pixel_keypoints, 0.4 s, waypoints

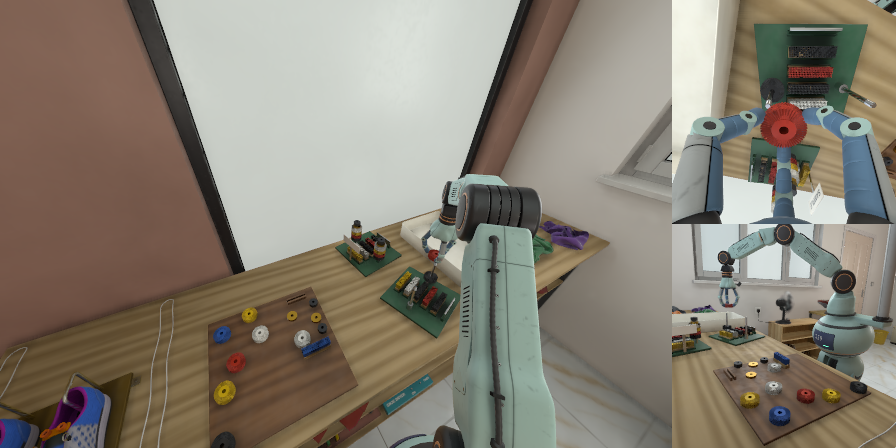R 378 113 845, 0 82 57, -96 16 -23, 47, tips 0 -32 146, 28 16 146, -27 15 146. Base. Camera 780, 0 -81 -58

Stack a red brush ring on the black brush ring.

R609511538606547534595551538t500508497i488494496m512494496 B500500500
